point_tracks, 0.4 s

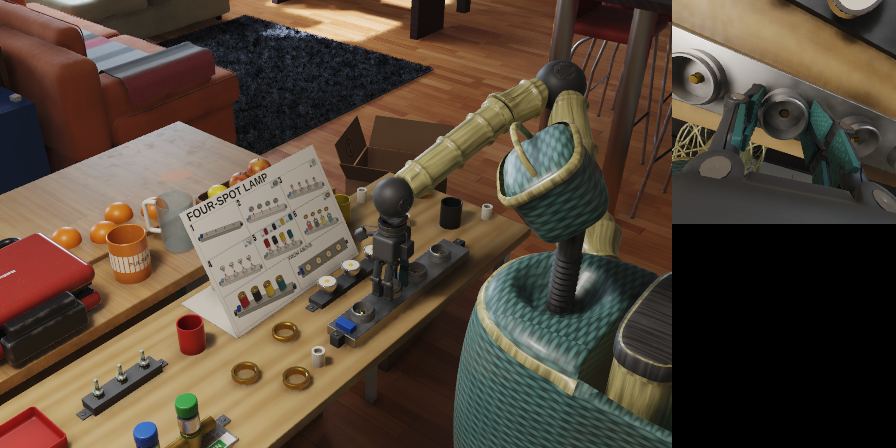R 125 138 1763, 1 84 54, 58 -45 68, 53. Base. Camera 1120, -1 -84 -54
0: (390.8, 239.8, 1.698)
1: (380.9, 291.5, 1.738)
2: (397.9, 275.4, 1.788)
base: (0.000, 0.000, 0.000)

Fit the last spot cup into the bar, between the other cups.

0: (390.1, 244.8, 1.702)
1: (381.3, 295.2, 1.745)
2: (396.1, 281.1, 1.789)
